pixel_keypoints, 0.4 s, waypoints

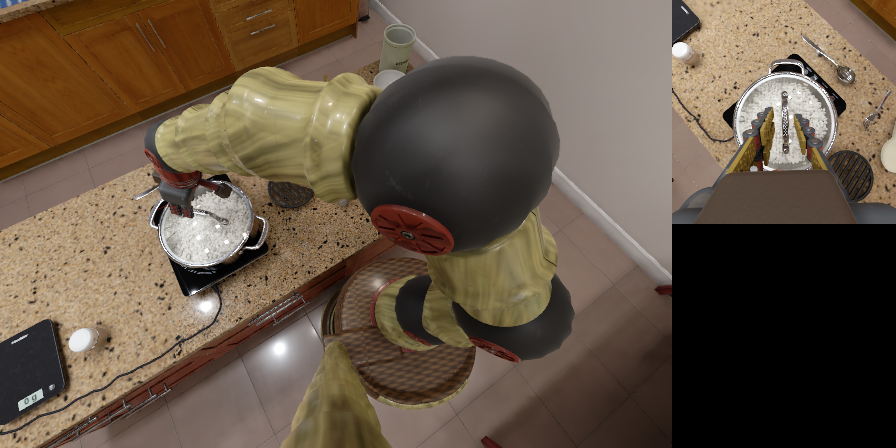R -370 -50 657, -43 26 87, 15 -93 35, 32. Base. Camera 853, 0 -36 -93

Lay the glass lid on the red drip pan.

R356451570353490559360463558 B500500500
